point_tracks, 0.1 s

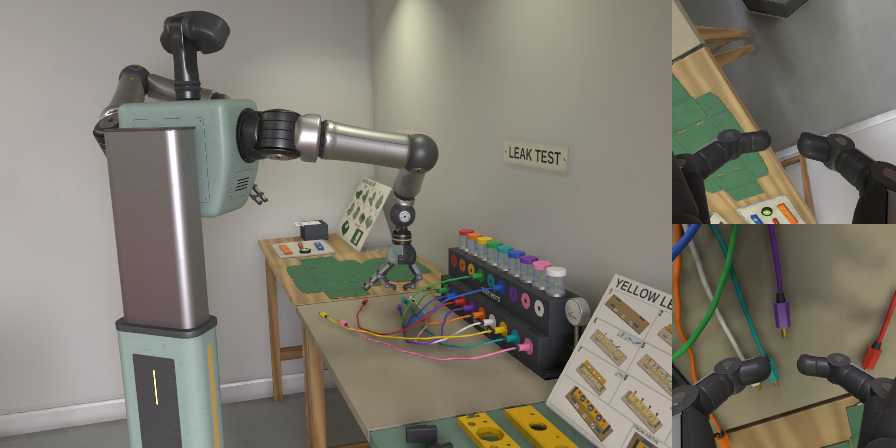R 194 201 1869, -2 98 19, -100 -2 3, 19, tips 0 -19 129, 23 103 129, 0 18 131, -23 100 131. L -331 -64 1961, 4 98 20, -96 -2 26, 20, tips 0 20 129, 23 -103 129, 0 -18 131, -23 -102 129. Base. Camera 628, -4 -98 -20
0: (400.2, 250.6, 1.846)
1: (405.1, 289.1, 1.868)
2: (392.3, 288.8, 1.869)
3: (0.000, -0.019, 0.129)
4: (0.023, 0.103, 0.129)
5: (0.000, 0.018, 0.131)
6: (-0.023, 0.100, 0.131)
10: (229.0, 165.4, 1.938)
11: (226.0, 202.8, 1.967)
12: (237.3, 202.9, 1.956)
13: (0.000, 0.020, 0.129)
14: (0.023, -0.103, 0.129)
15: (0.000, -0.018, 0.131)
16: (-0.023, -0.102, 0.129)
base: (0.000, 0.000, 0.000)

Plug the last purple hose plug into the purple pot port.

0: (399.0, 255.3, 1.856)
1: (403.2, 293.5, 1.878)
2: (391.8, 293.2, 1.879)
3: (0.000, -0.018, 0.129)
4: (0.023, 0.103, 0.128)
5: (0.000, 0.017, 0.131)
6: (-0.023, 0.102, 0.129)
10: (229.0, 165.4, 1.938)
11: (226.0, 202.8, 1.967)
12: (237.4, 202.9, 1.956)
13: (0.000, 0.019, 0.129)
14: (0.023, -0.102, 0.130)
